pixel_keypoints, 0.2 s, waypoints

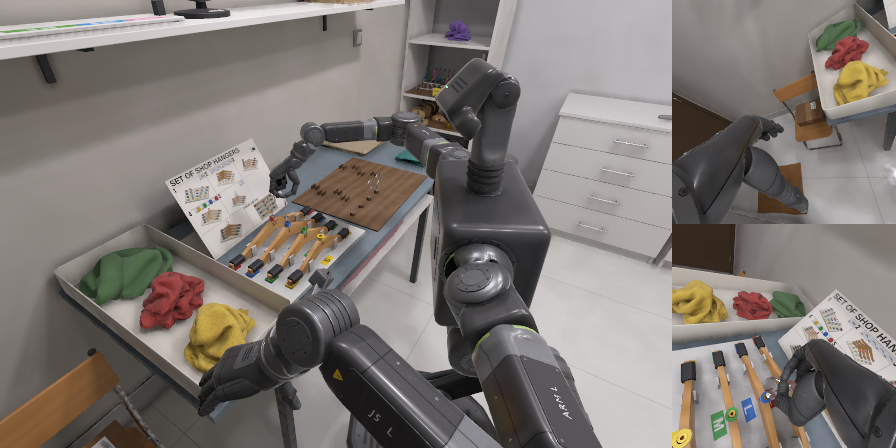R -167 -82 1178, 4 93 37, -99 9 -14, 0, tips 18 37 107, 19 51 108, 7 46 63, -10 43 56, -22 42 51. L -118 253 536, 0 82 57, 98 10 -15, 96, tips 15 12 123, 21 -106 124, 4 -106 125, -13 -107 122, -28 -104 102. Base. Camera 806, 0 -82 -57

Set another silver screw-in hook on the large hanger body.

R445409508451463503445464503t500505497i501496498m500499501r500500500l500500500 L408676500457764500383745500 B500501500
